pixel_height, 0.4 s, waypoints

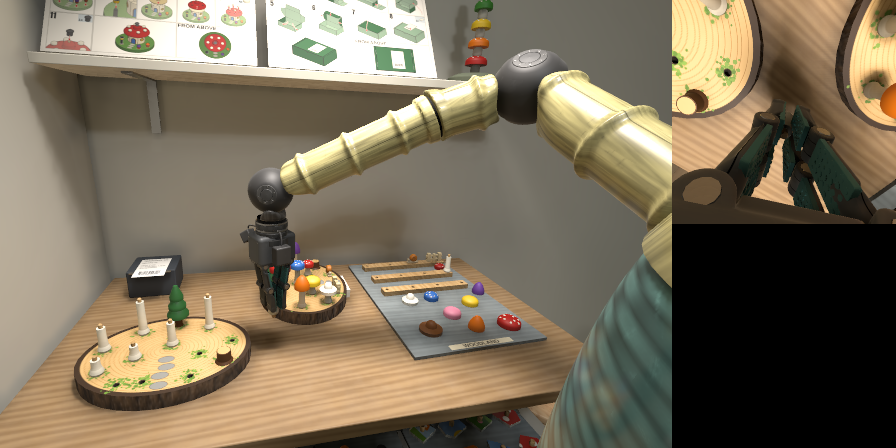R -119 368 661, 0 100 0, 79 0 61, 10. Base. Camera 480, 1 29 96, 100 -4 0

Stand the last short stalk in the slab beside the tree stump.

R213315104500495501490 B500500500
